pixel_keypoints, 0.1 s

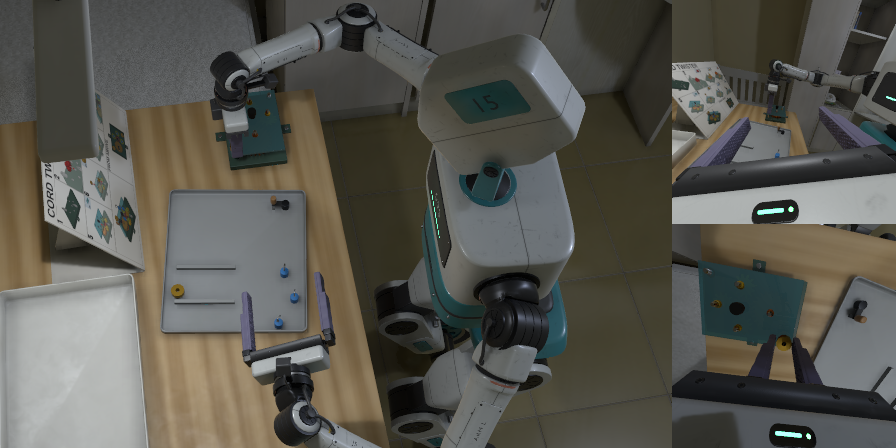R -222 -175 2102, -4 49 87, 20 86 -47, 30. L -96 120 1716, -12 -81 57, 95 -27 -18, 128. Base. Camera 1814, 5 -49 -87

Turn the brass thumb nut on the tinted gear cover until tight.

R397333500398369499401393501 L453685500485582500409613500 B500500500
